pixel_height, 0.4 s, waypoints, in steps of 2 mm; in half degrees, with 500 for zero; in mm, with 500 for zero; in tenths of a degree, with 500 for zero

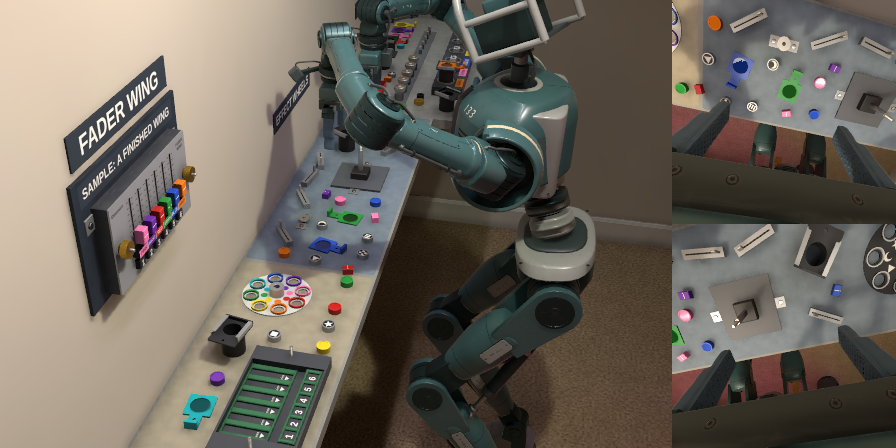R 85 830 1949, 0 100 0, 23 0 97, 110. L -3 796 1665, 0 100 0, 23 0 97, 110. Base. Camera 1885, 0 53 85, 100 0 0

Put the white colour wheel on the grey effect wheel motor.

R376089522500501500500 L331135544500484500460
